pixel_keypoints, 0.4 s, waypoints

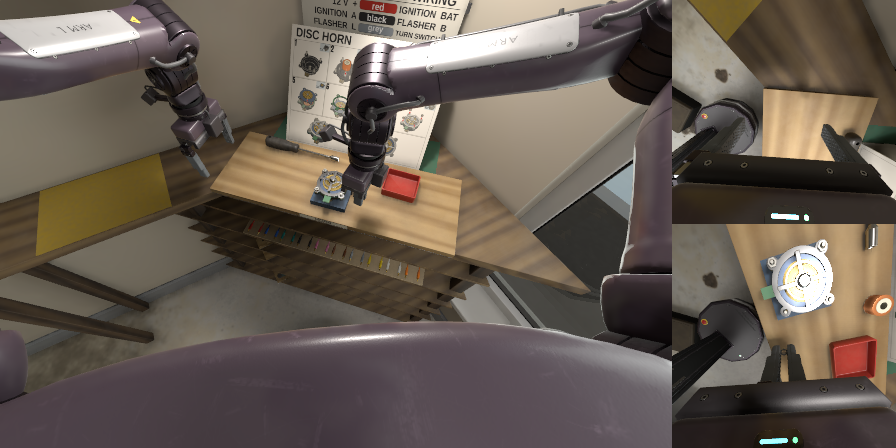R 56 -61 603, 0 51 86, 47 -76 45, 9. L -297 -173 651, 0 50 86, 31 -82 48, 110. Base. Camera 589, 0 -50 -86

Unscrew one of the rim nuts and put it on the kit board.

R529423547520474548528471531 L358333501 B500500500
